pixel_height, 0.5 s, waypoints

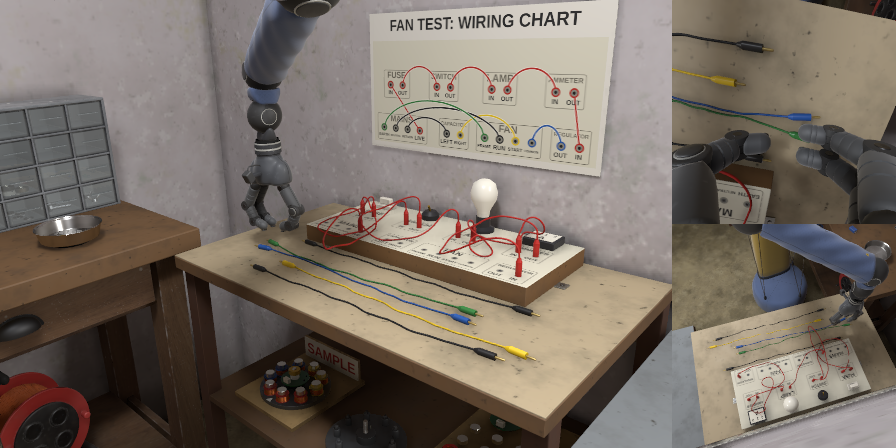R -159 443 1298, 2 100 -1, -80 2 61, 30, tips 0 -27 159, 15 26 160, -15 26 160. Base. Camera 496, -1 32 95, 100 4 0

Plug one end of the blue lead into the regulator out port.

R271244017499495499499t500501500i500500500m500500500 B500500500
